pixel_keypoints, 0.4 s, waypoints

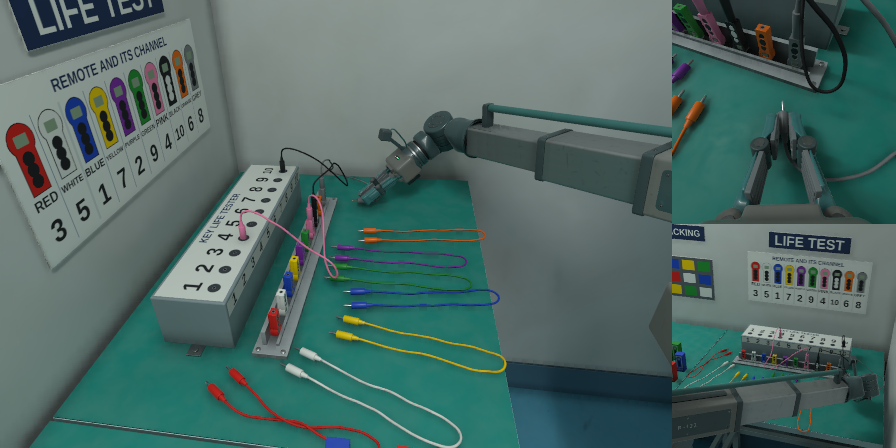R 73 -68 1064, -76 64 13, -28 -50 82, 11. Base. Camera 538, -4 -85 -53

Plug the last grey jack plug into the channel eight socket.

R555332428528406453525401449 B500500500
